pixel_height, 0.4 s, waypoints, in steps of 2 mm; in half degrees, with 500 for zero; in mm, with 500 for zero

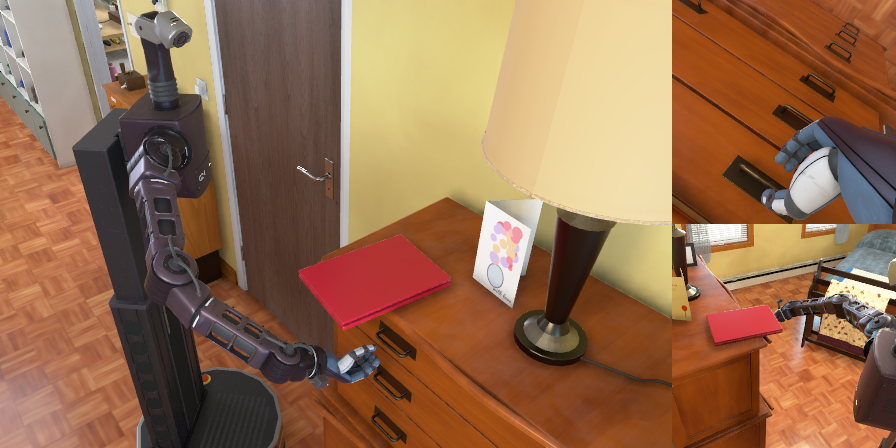R 74 871 800, 88 -19 42, 17 98 8, 28, tips 12 19 104, 17 59 105, 3 60 105, -10 60 102, -23 62 92. Camera 1998, 0 56 83, 100 0 0

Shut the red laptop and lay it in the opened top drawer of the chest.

R390347562500500500499t500500500i500500500m500499499r500500500l500500500
